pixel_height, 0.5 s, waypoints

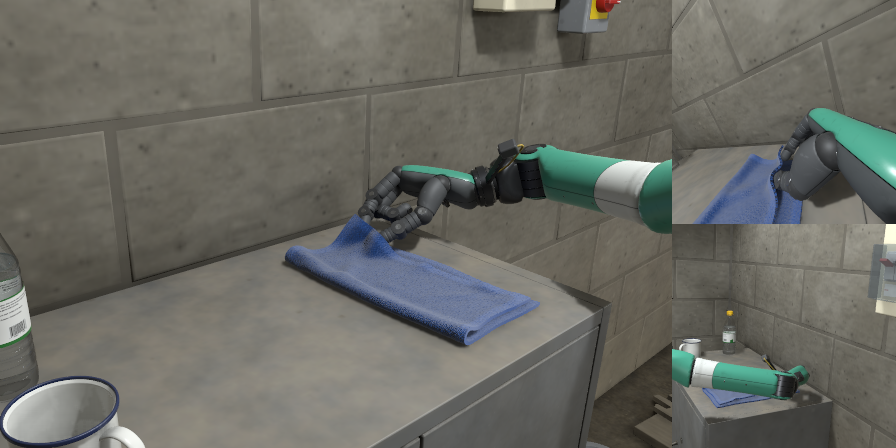R 69 360 933, -68 55 -47, -67 -23 70, 9, tips 21 38 153, 23 80 154, 9 55 88. Camera 400, 0 35 94, 100 -1 0

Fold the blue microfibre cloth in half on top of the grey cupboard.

R396199081511508487514t500490501i499509501m499500505
